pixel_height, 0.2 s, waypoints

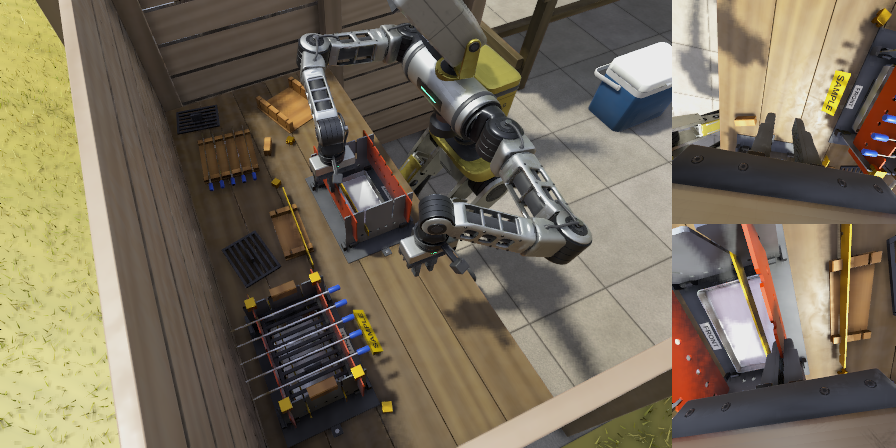R -45 962 768, 0 100 -1, -92 0 -39, 3. L 158 890 471, 0 100 0, -93 0 -37, 24. Base. Camera 1096, -3 83 56, 100 4 0

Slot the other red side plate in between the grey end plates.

R333187130500500500497 L422267207 B500500500
